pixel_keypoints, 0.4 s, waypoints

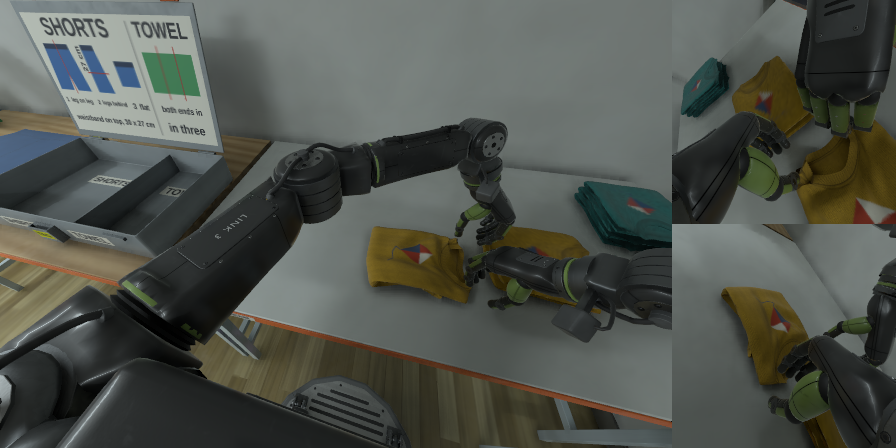R 283 129 431, -1 67 75, -42 -68 60, 34, tips 15 22 125, 21 71 125, 4 72 126, -13 72 121, -27 74 109. L 306 27 507, -14 64 75, -95 -31 8, 34, tips 15 -22 124, 21 -71 125, 4 -71 125, -13 -72 122, -28 -74 109. Base. Camera 459, 0 -68 -73

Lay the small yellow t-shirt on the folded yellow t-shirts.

R688499423658587422641553432t500499500m500501500r500500500l500500500 L662412444617479460647490441t500500500i500499500m500500500r500500500l500500500 B500500500
